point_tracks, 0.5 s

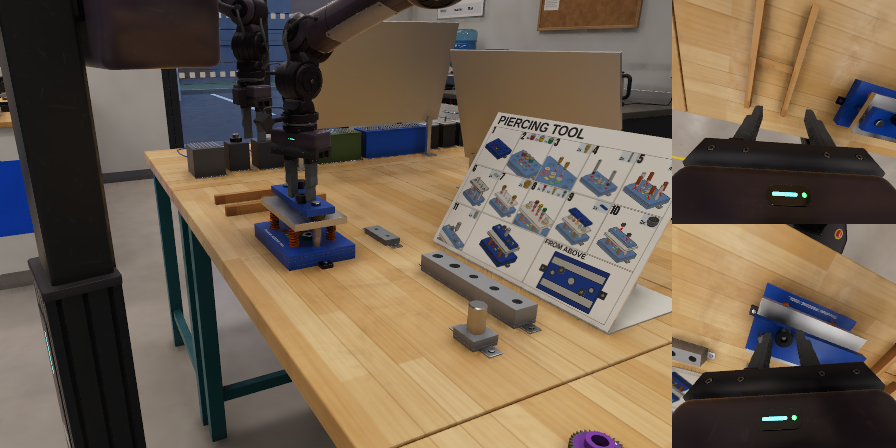R -66 -60 1002, 0 94 33, -80 -19 57, 34. L -200 -219 1284, 1 94 33, 59 26 -76, 60. Base. Camera 403, -1 -94 -33
0: (299.1, 128.8, 0.962)
1: (311.6, 193.8, 0.987)
2: (290.3, 189.3, 1.017)
10: (250.7, 83.8, 1.244)
11: (261.6, 136.3, 1.253)
12: (246.3, 132.1, 1.315)
base: (0.000, 0.000, 0.000)

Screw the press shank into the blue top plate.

0: (308.2, 116.9, 0.934)
1: (323.3, 183.9, 0.959)
2: (296.1, 180.1, 0.987)
10: (250.7, 83.9, 1.245)
11: (261.7, 136.3, 1.254)
12: (246.3, 132.1, 1.315)
